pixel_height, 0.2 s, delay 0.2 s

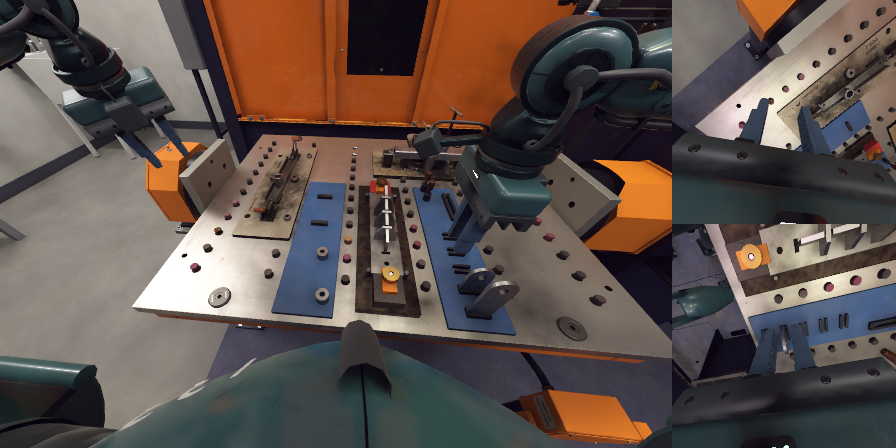R 183 247 219, 0 100 0, 9 0 100, 19. L -303 196 375, 3 96 27, 81 -18 56, 38. Base. Head 5 45. Camera 383, 0 71 71, 100 0 0

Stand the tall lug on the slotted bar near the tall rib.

R513269136499500500500 L167153187500500500500 B500500500 E499500
